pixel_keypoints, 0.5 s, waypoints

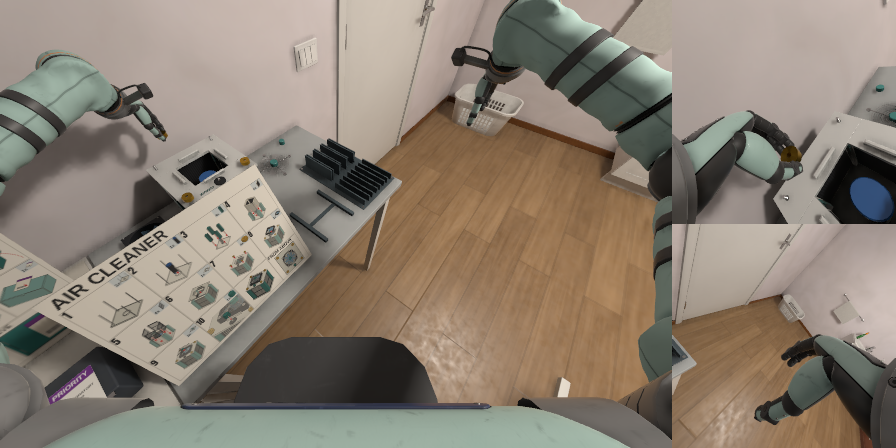R 322 -258 537, 0 60 80, 54 -67 50, 69, tips 12 -2 104, 18 80 105, 3 80 105. L -449 -232 593, 17 48 86, 51 71 -49, 18, tips 13 -22 104, 18 -53 106, 4 -52 105. Base. Head 0 52. Camera 620, 0 -57 -82

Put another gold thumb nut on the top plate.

R667239496632346493641320500t500500500i500501500m500501500 L262339537311402537310395524t503483495i499513495m500503499 B500500500 E500499
